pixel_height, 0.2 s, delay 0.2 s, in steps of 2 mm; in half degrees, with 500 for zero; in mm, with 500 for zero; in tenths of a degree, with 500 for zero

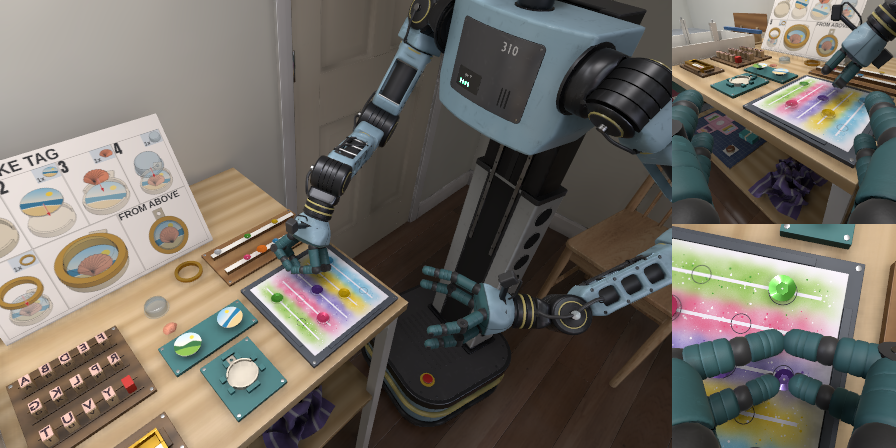R -63 649 570, -33 82 -48, -83 -1 56, 0, tips 19 -7 108, 19 7 108, -19 11 109, -19 -11 109. L 189 576 444, -99 7 10, 10 2 99, 112, tips 19 66 131, 19 -66 131, -19 -66 131, -19 66 131. Base. Camera 1500, 3 66 75, 100 -4 0

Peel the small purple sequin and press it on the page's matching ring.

R293277422500499500500t500502498i500495497m500493495r500507495 L430304462 B500500500
